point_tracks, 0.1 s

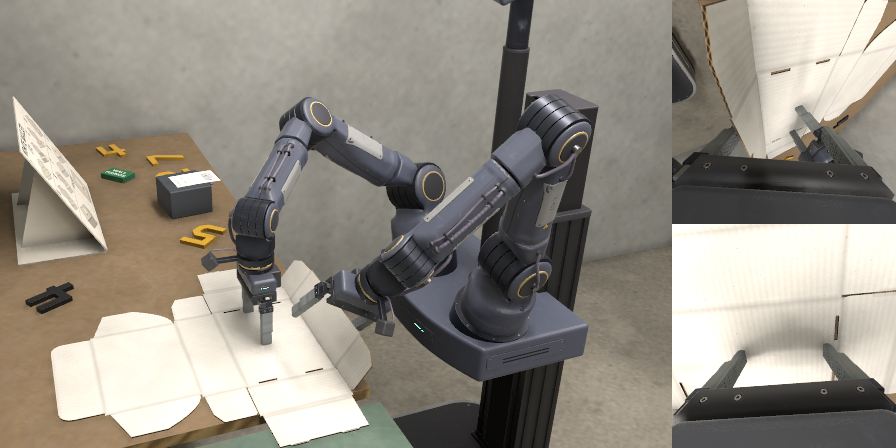R -154 190 1517, -3 90 43, -37 -41 83, 110. L -21 173 1411, -63 50 59, -78 -35 -52, 110. Base. Camera 844, 2 -90 -43
0: (254.8, 266.7, 1.465)
1: (266.0, 338.7, 1.463)
2: (246.6, 304.5, 1.571)
10: (366.9, 288.5, 1.340)
11: (294.6, 307.9, 1.377)
12: (351.0, 328.7, 1.445)
base: (0.000, 0.000, 0.000)

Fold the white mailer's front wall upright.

0: (255.1, 269.5, 1.469)
1: (266.8, 341.3, 1.466)
2: (246.9, 307.1, 1.574)
10: (353.8, 284.6, 1.326)
11: (282.8, 307.3, 1.366)
12: (342.1, 324.5, 1.433)
